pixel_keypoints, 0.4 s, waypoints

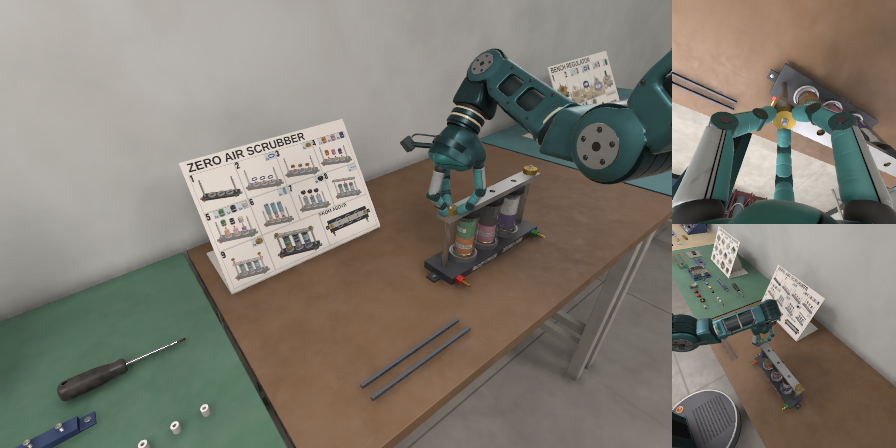R 227 -35 707, 8 84 53, 83 -35 43, 21, tips 0 -19 152, 17 10 151, -15 9 152. Base. Camera 1336, -8 -84 -53

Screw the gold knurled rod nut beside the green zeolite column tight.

R619384502607472513619470491t500519490i477487486m522487485 B500500500
